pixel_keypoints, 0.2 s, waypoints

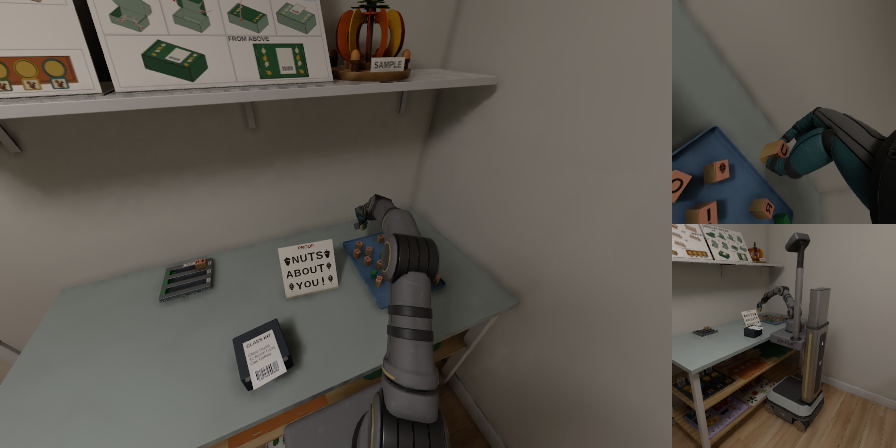R 103 -1 921, 11 64 76, -38 -68 63, 11, tips 12 23 104, 13 55 105, 6 37 53. Base. Camera 677, 0 -79 -62

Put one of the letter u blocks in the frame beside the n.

R503463500506497504505492496t500509498i502491497m500501500 B500500500
